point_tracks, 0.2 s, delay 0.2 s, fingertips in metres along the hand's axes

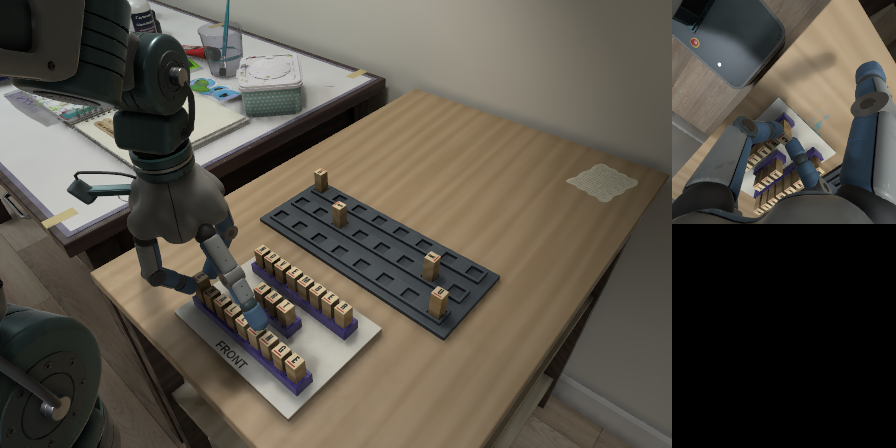R -171 63 599, 3 76 65, 68 -49 55, 11, tips 0 -15 157, 115 0 145, 0 15 157, -115 0 145. Base. Camera 499, -3 -76 -65
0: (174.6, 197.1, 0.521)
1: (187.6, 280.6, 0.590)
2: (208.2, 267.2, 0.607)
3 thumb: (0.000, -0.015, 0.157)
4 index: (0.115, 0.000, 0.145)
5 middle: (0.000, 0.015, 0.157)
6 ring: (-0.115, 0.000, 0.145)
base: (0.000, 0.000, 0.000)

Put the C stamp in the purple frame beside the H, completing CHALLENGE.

0: (176.9, 205.0, 0.528)
1: (193.1, 284.2, 0.600)
2: (206.3, 275.4, 0.611)
3 thumb: (0.000, -0.006, 0.153)
4 index: (0.115, 0.000, 0.146)
5 middle: (0.000, 0.000, 0.148)
6 ring: (-0.115, 0.000, 0.146)
